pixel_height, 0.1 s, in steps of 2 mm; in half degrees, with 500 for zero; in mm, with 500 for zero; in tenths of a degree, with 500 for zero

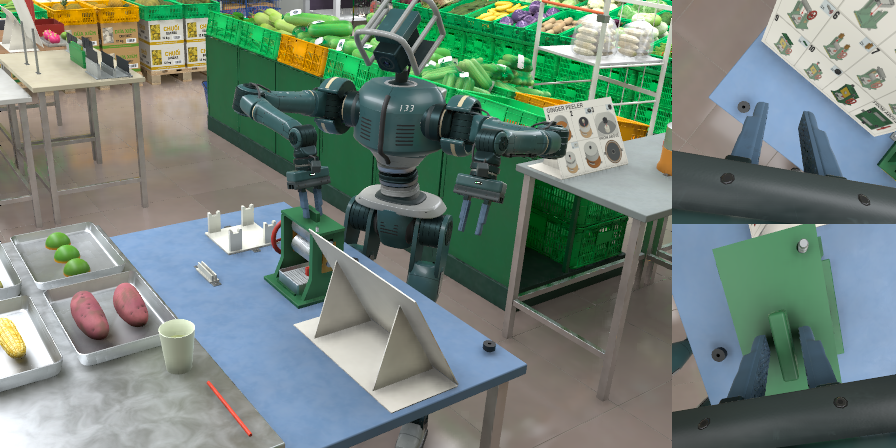R -40 785 1877, 15 96 -23, -84 0 -54, 30. L 338 696 1596, -21 90 -38, -87 1 50, 31. Base. Camera 1861, 1 40 92, 100 -3 0

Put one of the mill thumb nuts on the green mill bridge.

R312208544 L469227583
